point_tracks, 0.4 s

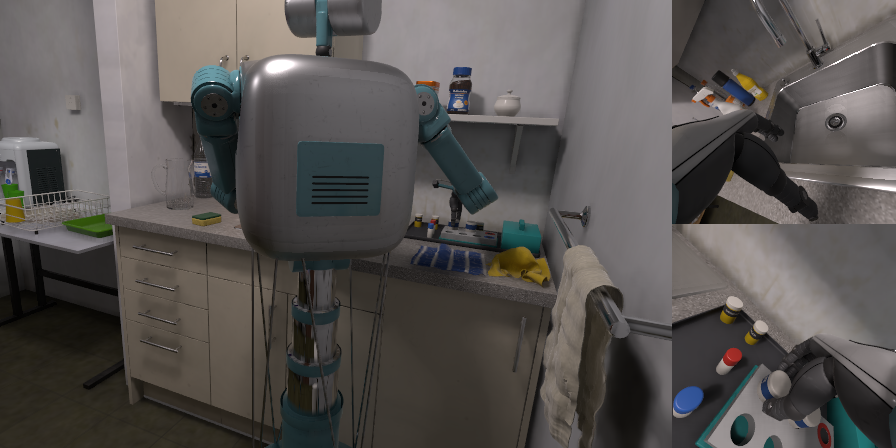R 445 -12 1545, -5 97 25, 37 -21 90, 46, tips 15 16 125, 22 77 125, 4 77 125. L -111 -84 1400, -5 97 25, 26 25 -93, 96, tips 15 12 123, 21 -106 124, 4 -106 125. Base. Camera 706, 5 -97 -25
0: (457.1, 188.2, 1.516)
1: (452.1, 221.5, 1.516)
2: (454.0, 217.9, 1.575)
3: (0.015, 0.016, 0.125)
4: (0.022, 0.077, 0.125)
5: (0.004, 0.077, 0.125)
10: (303.5, 163.1, 1.371)
11: (305.7, 201.8, 1.346)
12: (299.3, 195.2, 1.454)
13: (0.015, 0.012, 0.123)
14: (0.021, -0.106, 0.124)
15: (0.004, -0.106, 0.125)
base: (0.000, 0.000, 0.000)

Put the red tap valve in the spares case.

0: (454.1, 181.1, 1.513)
1: (449.1, 214.5, 1.513)
2: (451.2, 211.2, 1.572)
